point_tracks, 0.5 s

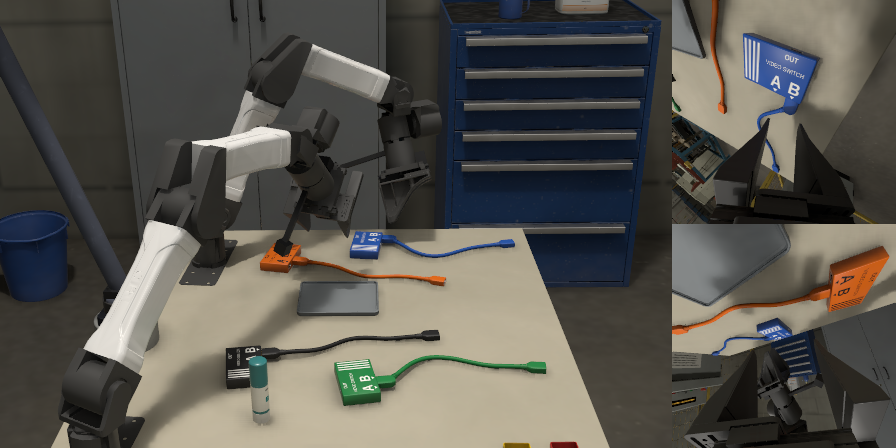R -17 10 1625, 29 40 87, -92 -15 37, 75. L 109 -14 1771, 22 97 -4, 14 1 99, 36. Camera 756, -2 -92 -40
0: (305.0, 200.5, 1.520)
1: (349.9, 232.4, 1.607)
2: (302.2, 224.7, 1.642)
10: (376.8, 157.0, 1.776)
11: (391.3, 216.2, 1.799)
12: (389.0, 215.6, 1.743)

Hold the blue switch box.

10: (377.5, 125.4, 1.763)
11: (392.9, 185.2, 1.786)
12: (390.6, 183.8, 1.730)
